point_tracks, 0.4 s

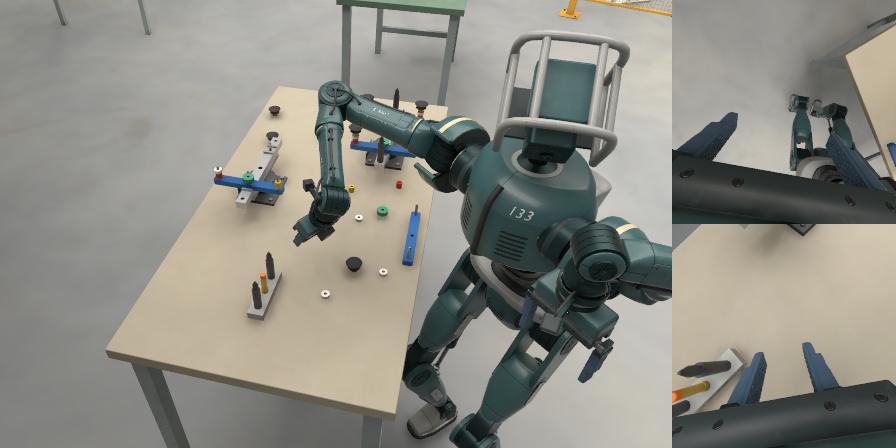R -78 32 1410, -35 40 85, 73 -46 51, 46. L 346 193 865, -1 74 67, -53 -57 63, 110. Base. Camera 1065, 1 -74 -67
0: (320.0, 216.3, 1.308)
1: (295.2, 241.4, 1.394)
2: (314.4, 229.4, 1.427)
10: (577.0, 295.4, 0.785)
11: (523.3, 317.2, 0.906)
12: (587.9, 375.6, 0.824)
base: (0.000, 0.000, 0.000)

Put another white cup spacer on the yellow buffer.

0: (335.2, 250.7, 1.269)
1: (308.6, 274.8, 1.353)
2: (327.9, 261.7, 1.387)
10: (577.0, 295.6, 0.785)
11: (523.3, 317.3, 0.906)
12: (587.8, 375.7, 0.824)
